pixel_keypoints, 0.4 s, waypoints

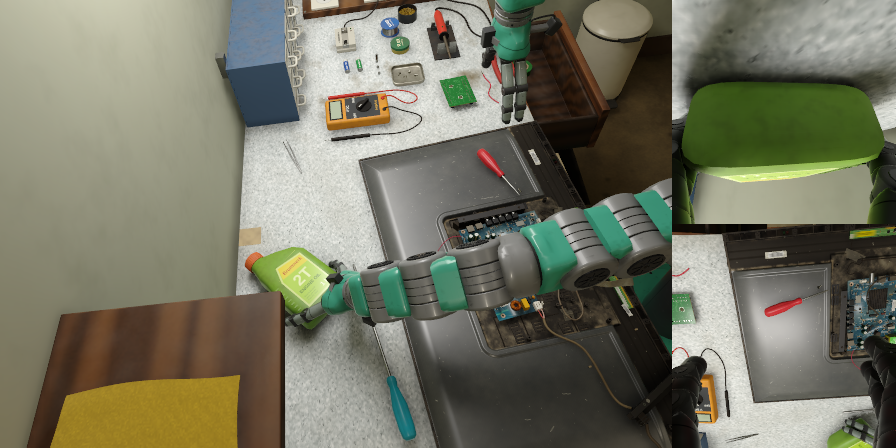R 302 -254 940, 12 54 83, 15 82 -56, 126, tips 0 -75 146, 12 74 147, -12 74 147. L -42 139 1007, -52 13 85, -61 64 -47, 126, tips 0 75 145, 12 -74 147, -12 -74 147. Camera 939, -12 -54 -83

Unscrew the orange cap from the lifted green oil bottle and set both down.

R672211500 L510601500456639503498568497t500491500i500510500m500511500
